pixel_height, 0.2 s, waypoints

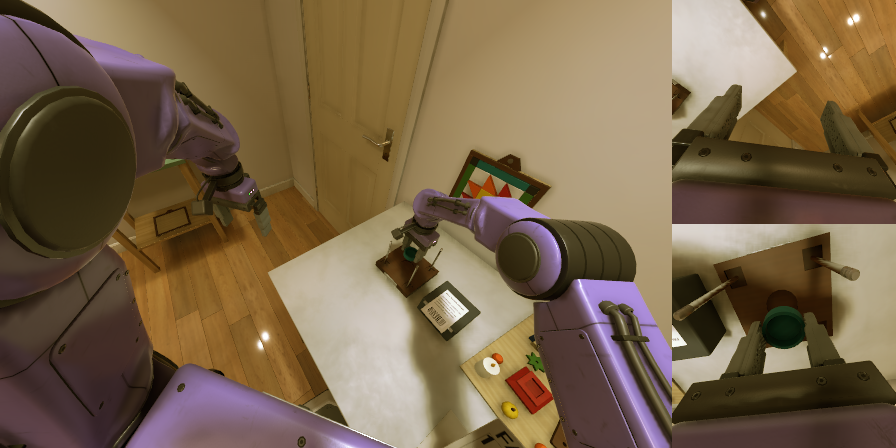R 250 606 430, 0 100 0, -53 0 85, 46. L -210 385 354, 0 100 0, -95 0 30, 94. Base. Camera 714, 0 74 68, 100 0 0

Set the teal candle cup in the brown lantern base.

R411254094500497499492 L245223329 B500500500
